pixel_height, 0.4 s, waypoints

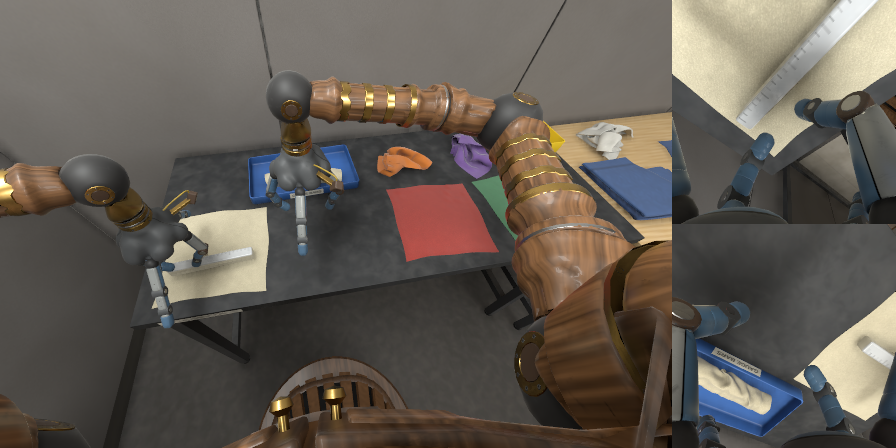R -79 516 434, -1 100 0, -100 -1 -5, 90, tips 0 -61 179, 146 0 158, 0 49 179, -146 0 158. L -378 576 294, 0 100 0, 98 0 20, 40, tips 0 30 179, 146 0 157, 0 -30 179, -146 0 157. Base. Head -10 54. Camera 649, 0 81 58, 100 0 0

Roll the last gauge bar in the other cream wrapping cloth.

R302214132499500500463t500521499i499500500m500483499r500500500 L182271045500503500499i500500500m500500500r500500500 B500500500
